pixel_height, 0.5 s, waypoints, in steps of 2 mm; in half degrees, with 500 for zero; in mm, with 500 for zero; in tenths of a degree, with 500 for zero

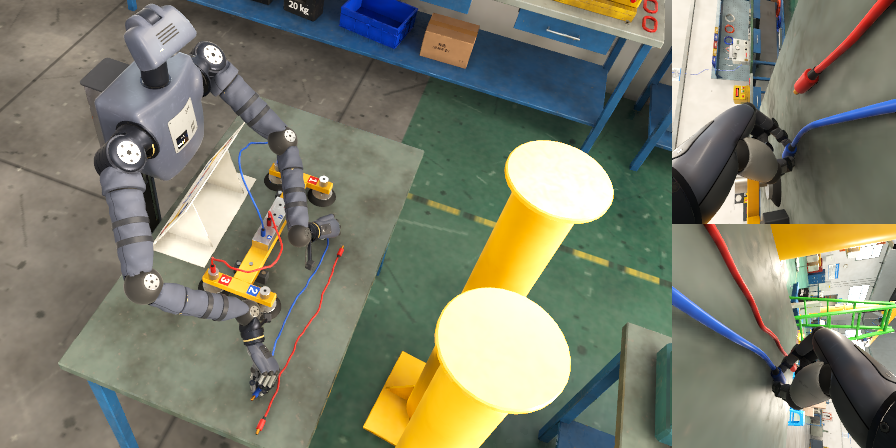R -42 1644 701, -26 74 -62, 85 -12 -51, 3, tips 13 32 124, 16 58 126, 7 43 68, -10 40 60, -21 40 55. L 145 1644 1289, -4 74 68, -97 12 -19, 1, tips 12 -35 124, 19 -59 125, 6 -43 69, -10 -40 61, -21 -40 55. Base. Camera 2478, 8 78 62, 99 -11 0

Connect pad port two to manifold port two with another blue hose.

R260382434510496500497t503509497i501491497m500501495r500501496l500502496 L326223435489506505499t506486496i500514495m500500495r500499496l500499496 B500500500
